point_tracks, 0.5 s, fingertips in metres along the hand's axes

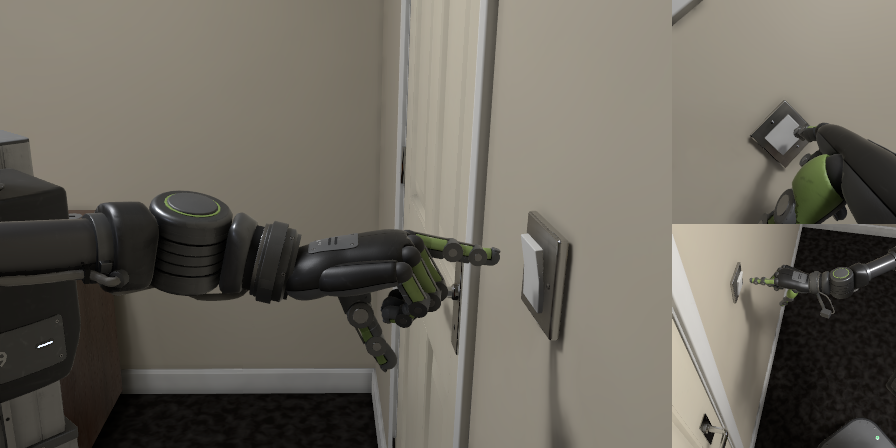R 81 81 587, 64 74 21, 77 -60 -20, 68, tips 16 -2 113, 27 121 98, 6 42 70, -11 38 65, -23 36 66. Camera 1404, 0 -96 -29
0: (340.5, 212.6, 0.562)
1: (389.9, 347.9, 0.596)
2: (472.7, 288.1, 0.578)
3 thumb: (0.016, -0.002, 0.113)
4 index: (0.027, 0.121, 0.098)
5 middle: (0.006, 0.042, 0.070)
6 ring: (-0.011, 0.038, 0.065)
7 little: (-0.023, 0.036, 0.066)

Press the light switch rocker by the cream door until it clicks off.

0: (340.9, 210.6, 0.563)
1: (390.6, 345.5, 0.597)
2: (473.1, 285.7, 0.579)
4 index: (0.028, 0.123, 0.096)
7 little: (-0.024, 0.037, 0.061)
